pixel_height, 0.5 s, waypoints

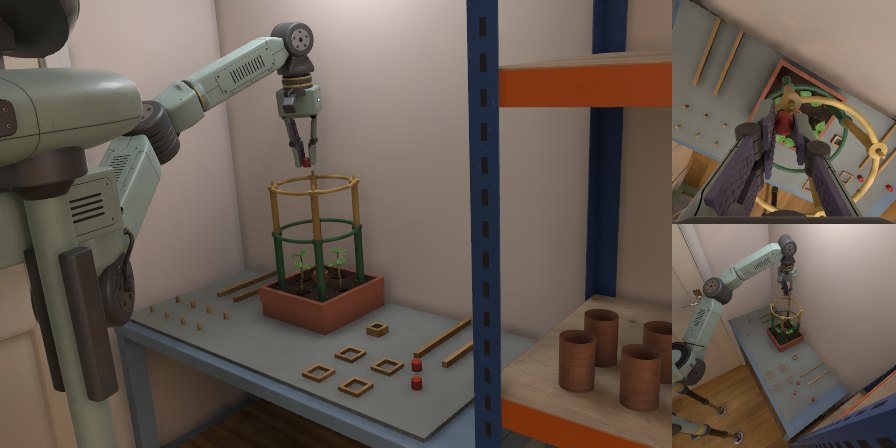R -80 205 1376, 3 99 10, 97 -1 -23, 16. Base. Camera 543, -2 25 97, 100 7 0

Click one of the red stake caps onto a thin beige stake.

R310157333501498500484 B500500500
